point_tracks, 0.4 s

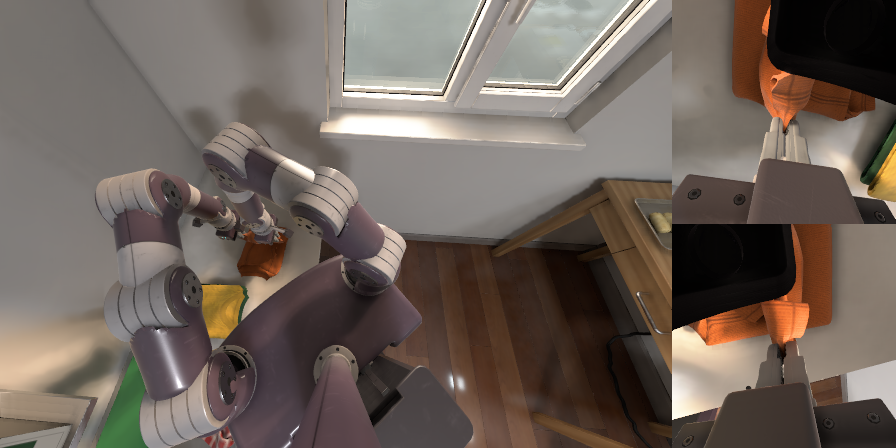R -229 51 838, 2 35 94, 12 -93 35, 7. L -361 38 844, -4 36 93, -12 93 -36, 5. Base. Camera 891, 0 -44 -90
0: (263.4, 225.7, 0.726)
1: (272.9, 240.1, 0.833)
2: (274.5, 233.2, 0.843)
10: (225.7, 221.5, 0.732)
11: (238.1, 236.1, 0.840)
12: (240.0, 230.0, 0.848)
base: (0.000, 0.000, 0.000)

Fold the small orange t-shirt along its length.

0: (262.7, 237.5, 0.728)
1: (273.5, 244.5, 0.844)
2: (274.5, 237.9, 0.848)
10: (228.0, 233.1, 0.735)
11: (239.3, 240.3, 0.850)
12: (240.5, 235.1, 0.854)
